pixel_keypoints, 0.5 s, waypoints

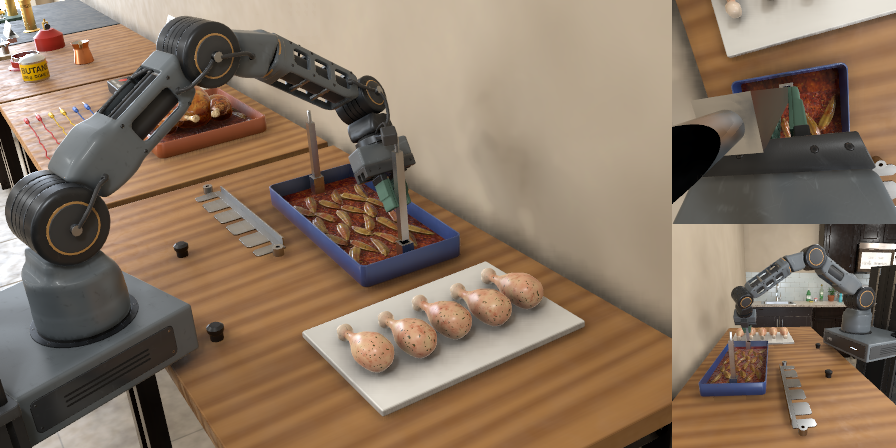R 105 -39 1461, 33 94 -11, -90 27 -35, 14. Base. Camera 734, -10 -89 -44

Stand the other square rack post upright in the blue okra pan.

R537375502565468500555473503 B500500500
